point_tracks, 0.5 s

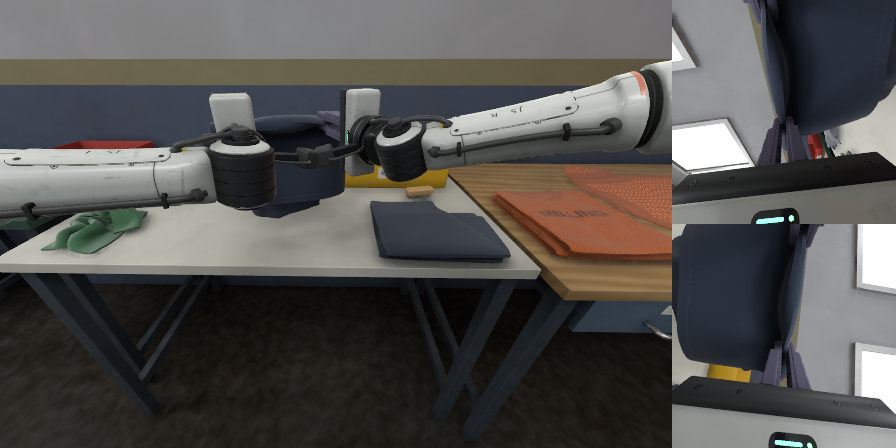R -24 -216 521, -43 -48 77, 0 -85 -53, 9. L -184 -179 464, -35 -49 80, 0 85 53, 9. Base. Head -9 32. Camera 375, 0 -85 -52
0: (351.0, 130.2, 0.429)
1: (323.8, 126.6, 0.529)
2: (323.5, 111.6, 0.514)
10: (238.1, 141.1, 0.368)
11: (237.1, 134.3, 0.472)
12: (233.8, 117.6, 0.456)
base: (0.000, 0.000, 0.000)
head: (-0.149, 0.551)

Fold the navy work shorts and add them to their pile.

0: (351.1, 130.2, 0.429)
1: (323.8, 125.3, 0.527)
2: (323.6, 112.4, 0.514)
10: (237.8, 141.2, 0.368)
11: (236.6, 133.1, 0.470)
12: (233.7, 118.6, 0.457)
base: (0.003, 0.000, -0.024)
head: (-0.150, 0.552)
